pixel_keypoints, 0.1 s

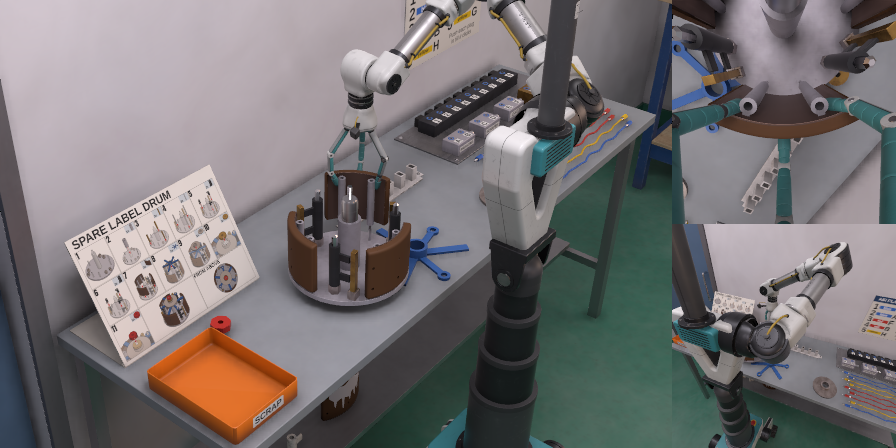R 55 -114 2426, -1 82 57, -77 -37 52, 64, tips 0 -54 199, 47 27 199, -6 4 199. Base. Camera 1463, 1 -83 -56

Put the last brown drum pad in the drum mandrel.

R523384508532454509510439506t500517499i479484497m518487490 B500500500
